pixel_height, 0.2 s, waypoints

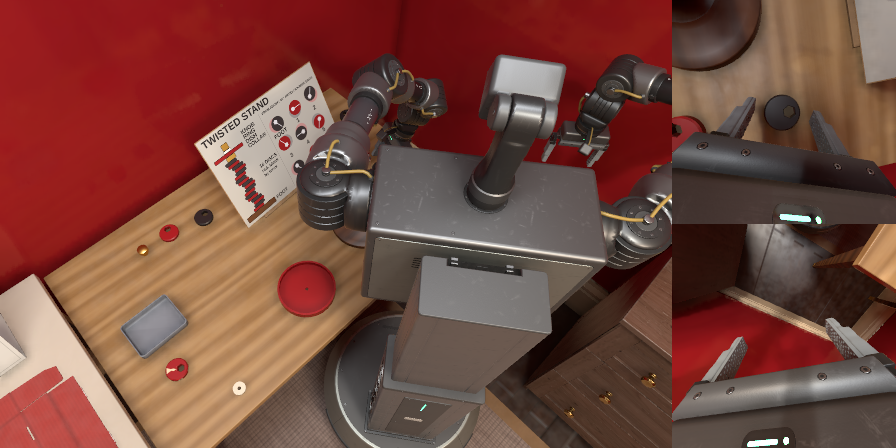R 629 1023 816, 0 100 0, -99 0 16, 110. L 135 1169 921, -38 91 -14, -36 -1 93, 76. Base. Camera 1210, -1 86 51, 100 1 0

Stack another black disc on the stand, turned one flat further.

R567158187 L380165022500500500500 B500500500
